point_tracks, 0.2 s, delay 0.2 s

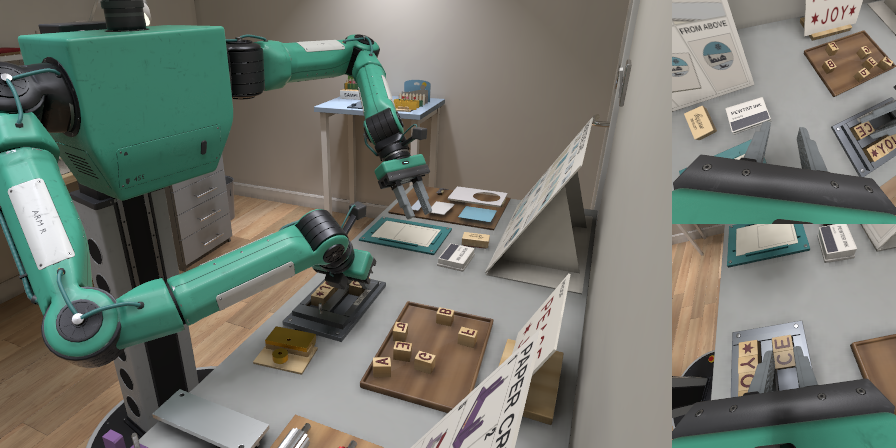R 42 114 1020, 32 44 84, 89 16 -42, 27. L 181 -29 1123, 34 92 -20, -87 23 -44, 38. Base. Camera 562, -3 -91 -41
0: (337.2, 256.5, 0.920)
1: (345.5, 277.4, 1.030)
2: (366.8, 282.2, 1.010)
10: (397.1, 160.9, 1.147)
11: (406.4, 212.6, 1.110)
12: (427.4, 206.9, 1.136)
base: (0.000, 0.000, 0.000)

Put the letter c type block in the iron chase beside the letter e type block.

0: (337.2, 256.5, 0.920)
1: (343.0, 276.8, 1.032)
2: (369.3, 282.8, 1.008)
10: (397.0, 160.9, 1.147)
11: (406.4, 212.6, 1.110)
12: (427.3, 206.9, 1.136)
